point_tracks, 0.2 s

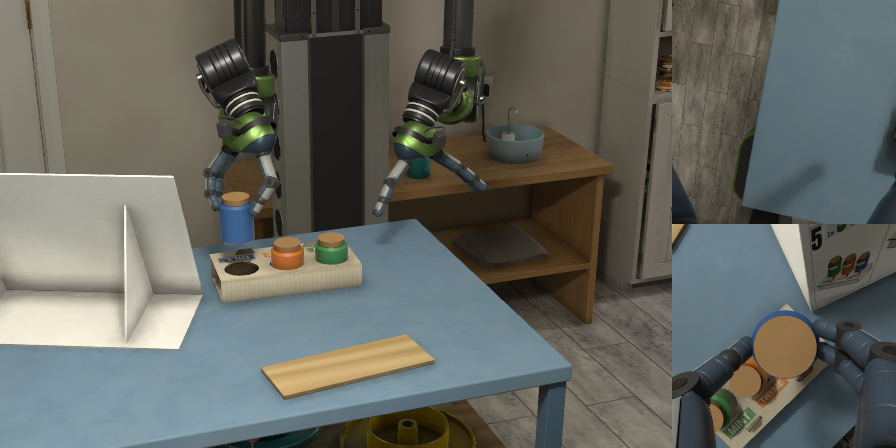R -162 -32 1831, -17 99 -2, -90 -15 40, 48, tips 0 -32 145, 12 32 146, -12 33 147. L 169 -33 1992, 21 97 8, -91 23 -35, 126, tips 0 102 127, 12 -103 129, -12 -102 129. Base. Camera 807, -1 -93 -37
0: (248.8, 131.4, 1.833)
1: (254.4, 206.6, 1.817)
2: (218.3, 200.7, 1.845)
3: (0.000, -0.032, 0.145)
4: (0.012, 0.032, 0.146)
5: (-0.012, 0.033, 0.147)
10: (416.1, 138.1, 1.982)
11: (393.6, 213.6, 1.967)
12: (465.7, 195.1, 2.018)
13: (0.000, 0.102, 0.127)
14: (0.012, -0.103, 0.129)
15: (-0.012, -0.102, 0.129)
base: (0.000, 0.000, 0.000)

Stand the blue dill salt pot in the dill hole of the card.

0: (249.7, 135.2, 1.837)
1: (251.2, 209.6, 1.824)
2: (223.1, 204.9, 1.846)
3: (0.000, -0.012, 0.139)
4: (0.012, 0.017, 0.143)
5: (-0.012, 0.017, 0.143)
10: (416.1, 138.0, 1.982)
11: (393.6, 213.4, 1.967)
12: (465.6, 195.0, 2.018)
13: (0.000, 0.103, 0.127)
